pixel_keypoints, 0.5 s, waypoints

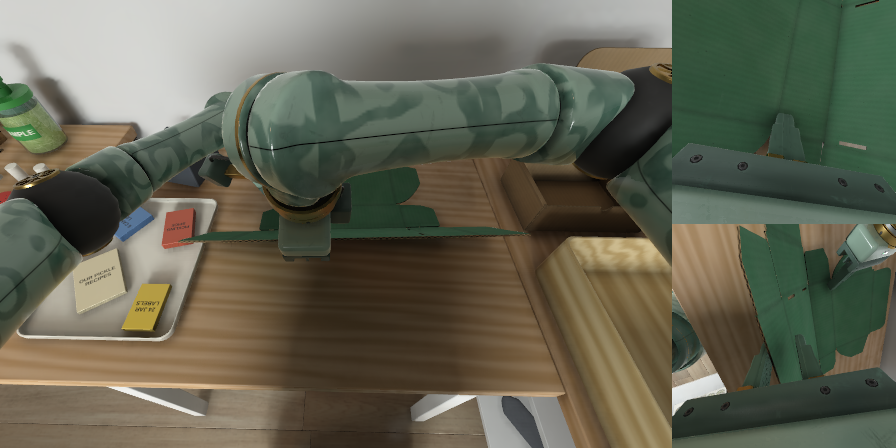R -31 13 400, -1 35 94, -1 -94 35, 30. L -74 -45 639, 54 67 51, 2 60 -80, 0. Base. Head 0 52. Camera 492, 0 -62 -78

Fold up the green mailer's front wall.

R468400513476505501476459504 L428410512464479510465471510 B500500500 E499500
